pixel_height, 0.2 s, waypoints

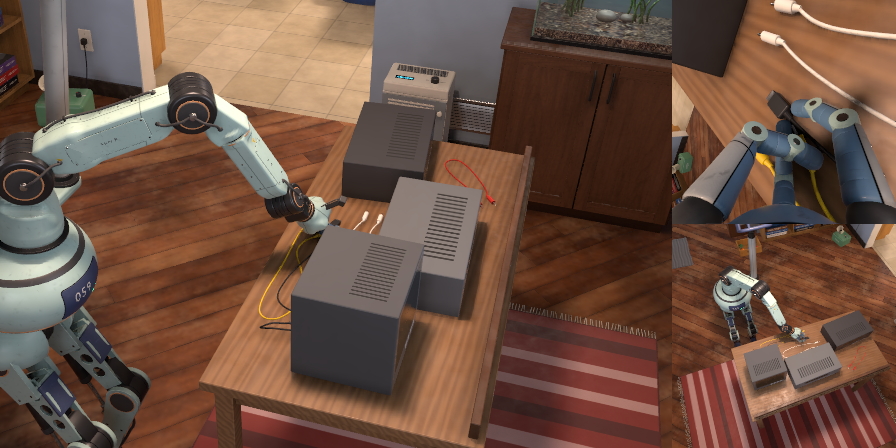R 31 1288 1787, 45 67 58, -21 72 -67, 24, tips 0 29 102, 15 9 147, -13 7 146. Base. Camera 1307, 2 58 81, 100 -3 0

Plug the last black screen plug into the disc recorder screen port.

R330225014500500500511t500500500i496497500m490515505
